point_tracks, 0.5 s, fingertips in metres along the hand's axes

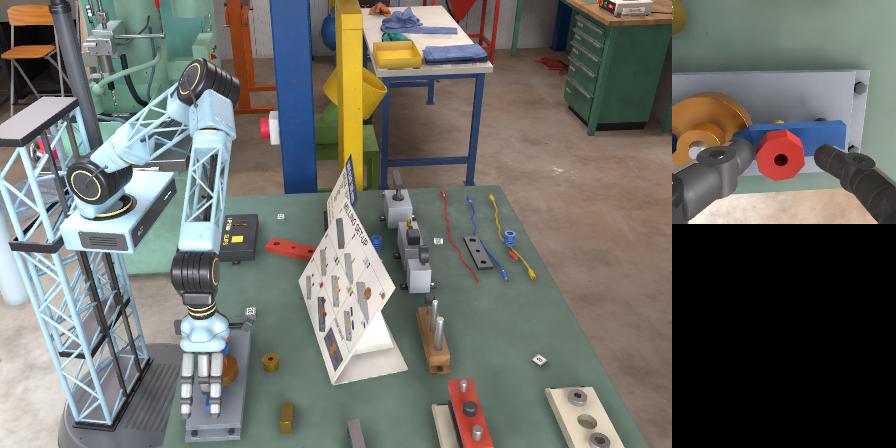R -275 340 1371, 3 88 47, -2 47 -88, 48, tips 0 -37 176, 30 124 157, 0 35 178, -30 125 157. Base. Camera 1103, -2 -85 -53
0: (205.3, 331.9, 1.314)
1: (215.2, 364.3, 1.401)
2: (209.1, 385.3, 1.341)
3 thumb: (0.000, -0.037, 0.176)
4 index: (0.030, 0.124, 0.157)
5 middle: (0.000, 0.035, 0.178)
6 ring: (-0.030, 0.125, 0.157)
base: (0.000, 0.000, 0.000)

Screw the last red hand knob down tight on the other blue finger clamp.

0: (202.0, 332.8, 1.311)
1: (202.2, 368.3, 1.389)
2: (221.7, 380.6, 1.350)
3 thumb: (0.000, -0.035, 0.176)
4 index: (0.030, 0.124, 0.158)
5 middle: (0.000, 0.033, 0.178)
